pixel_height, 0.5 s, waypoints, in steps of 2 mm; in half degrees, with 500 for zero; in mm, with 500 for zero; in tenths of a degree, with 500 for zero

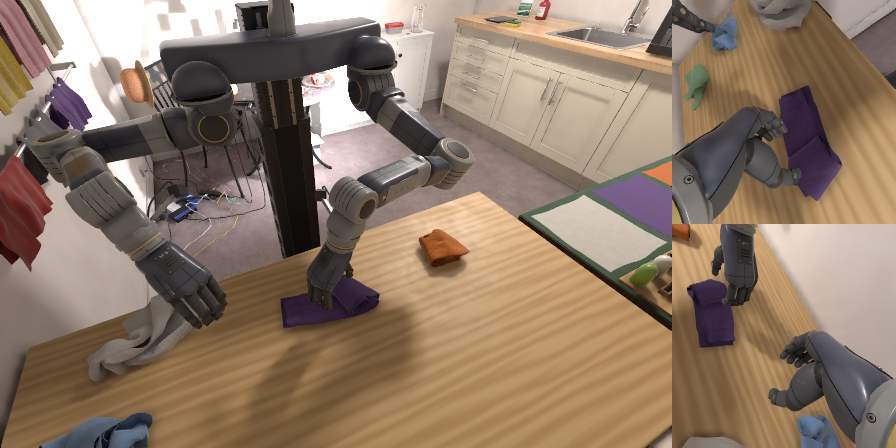R -258 492 335, 0 100 0, 86 0 -50, 50, tips 15 14 124, 21 79 125, 4 80 125, -13 80 122, -28 82 109. L -17 577 434, 29 94 16, 81 -33 49, 60, tips 15 -9 124, 21 -85 125, 4 -84 125, -13 -85 122, -28 -88 109. Base. Camera 1449, -2 67 74, 100 3 0

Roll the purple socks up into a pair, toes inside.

R204300479500500500501t500500500i500500500m500500500r500500500l500500500 L346277434474484534506t500503500i500496500m500496500r500497500l501498499 B500500500
